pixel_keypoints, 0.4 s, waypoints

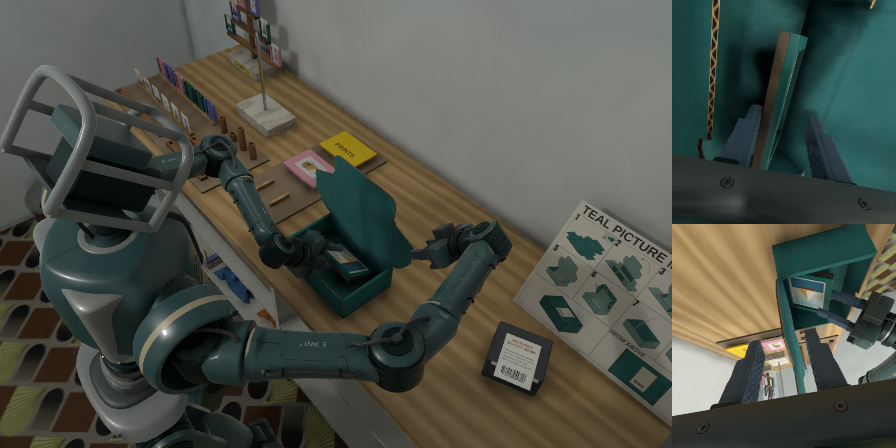R 193 55 1137, -44 11 89, -78 45 -43, 40. L -10 82 1313, 59 10 80, 50 -82 -26, 42. Base. Camera 1941, 0 -68 -73

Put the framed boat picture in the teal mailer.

L470537505504533510487568505
